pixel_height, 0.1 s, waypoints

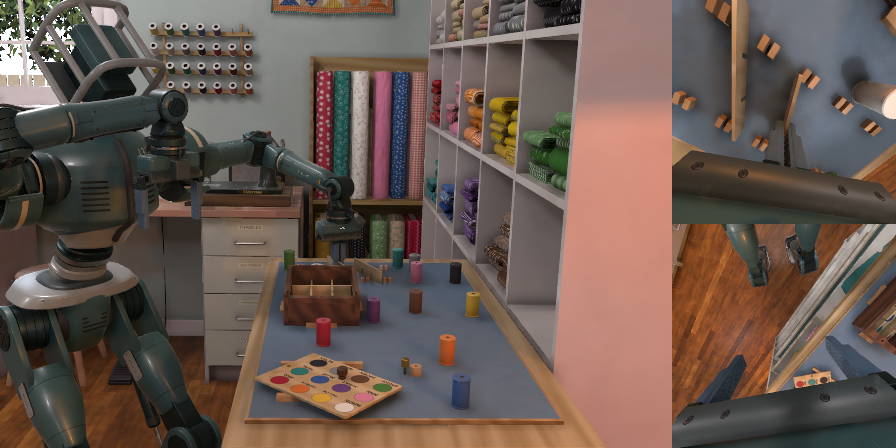R -309 293 1342, 0 100 0, 66 0 75, 110. L 13 528 1850, 0 100 0, -92 0 -40, 3. Base. Camera 560, 0 22 98, 100 -1 0

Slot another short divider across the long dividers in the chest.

R170216268 L337254063499500500497 B500500500
